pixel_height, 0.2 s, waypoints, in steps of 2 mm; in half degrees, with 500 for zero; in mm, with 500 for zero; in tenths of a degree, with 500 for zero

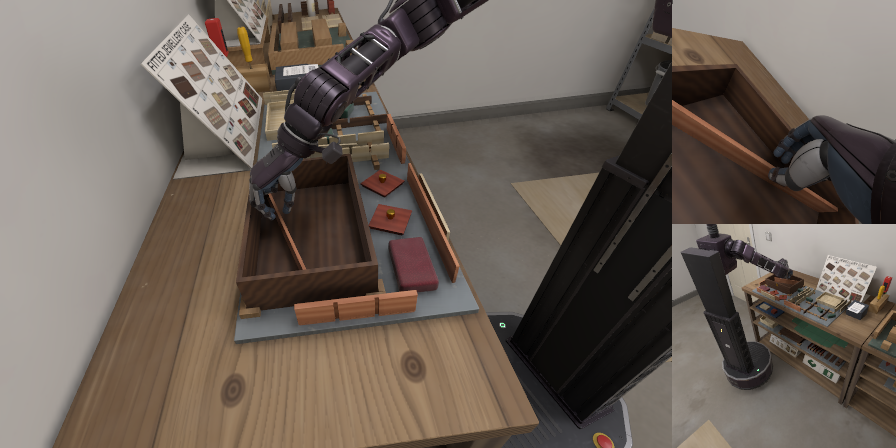R -129 379 456, -1 100 1, -96 -1 -28, 13, tips 13 27 105, 20 53 106, 6 52 105, -8 34 55, -18 33 49. Base. Camera 1319, -5 68 73, 100 7 0

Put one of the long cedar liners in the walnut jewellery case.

R278208470508478501489t500507499i500494499m500495500r500500500l500500500 B500500500
